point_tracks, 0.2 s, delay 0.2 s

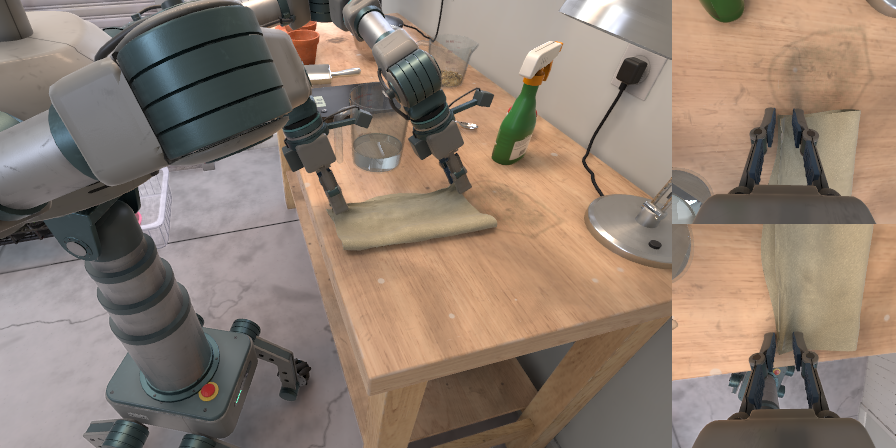R 1 -42 697, 35 75 56, 24 51 -83, 22. L 228 -82 733, 49 65 58, 22 55 -81, 22. Base. Camera 1344, -1 -74 -67
0: (309.3, 140.8, 0.630)
1: (332.9, 194.1, 0.715)
2: (338.7, 205.0, 0.680)
10: (435.0, 128.3, 0.664)
11: (462.7, 184.4, 0.716)
12: (452.0, 174.2, 0.750)
base: (0.000, 0.000, 0.000)

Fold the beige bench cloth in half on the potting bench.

0: (309.3, 136.6, 0.623)
1: (333.0, 190.6, 0.708)
2: (338.8, 201.6, 0.673)
10: (435.5, 123.4, 0.658)
11: (463.4, 180.3, 0.710)
12: (452.7, 170.3, 0.744)
